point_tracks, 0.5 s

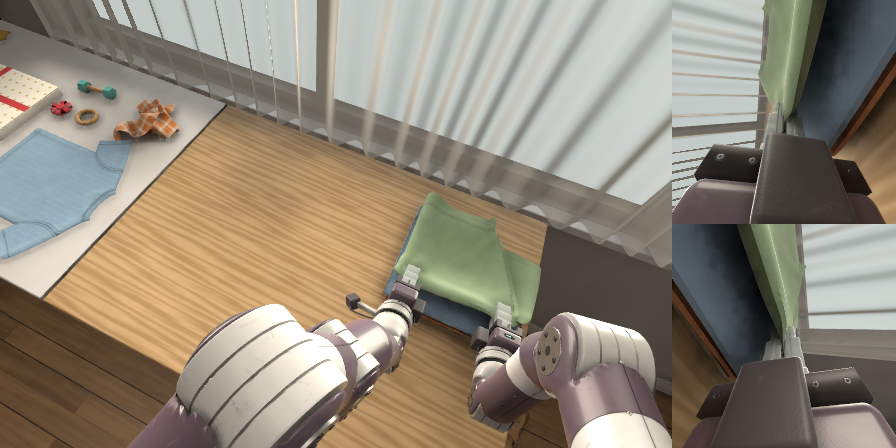R 342 184 815, 39 -51 77, 20 -77 -60, 8. L 165 109 856, 39 -50 78, -20 78 60, 7. Base. Camera 847, 5 -55 -83
0: (495.9, 356.2, 0.723)
1: (497.2, 316.1, 0.824)
2: (503.3, 307.5, 0.807)
10: (395.9, 310.0, 0.763)
11: (408.7, 277.5, 0.864)
12: (412.7, 268.6, 0.848)
base: (0.000, 0.000, 0.000)

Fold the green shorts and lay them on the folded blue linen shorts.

0: (491.6, 366.5, 0.724)
1: (493.9, 324.5, 0.823)
2: (499.1, 317.3, 0.809)
10: (392.0, 319.5, 0.763)
11: (405.5, 285.4, 0.864)
12: (409.0, 277.5, 0.849)
